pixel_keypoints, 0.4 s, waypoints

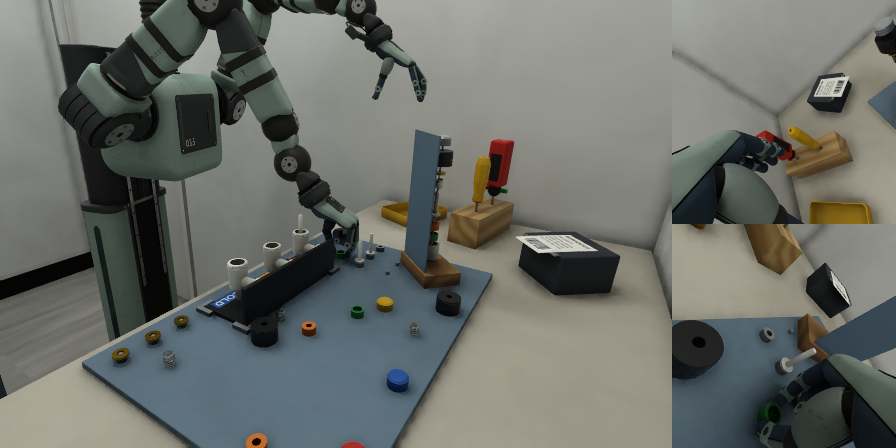R 11 55 801, -3 94 34, 98 10 -19, 8, tips 13 24 104, 13 52 105, 5 37 59, -8 34 52. L 138 -286 886, -3 94 34, -96 -12 25, 81, tips 13 10 103, 18 -89 104, 3 -89 105, -11 -90 102. Base. Camera 352, 2 -94 -34

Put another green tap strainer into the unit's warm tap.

R506436487500522487509524489t500506499i501495498m500500496r500500498 L565220500 B500500500
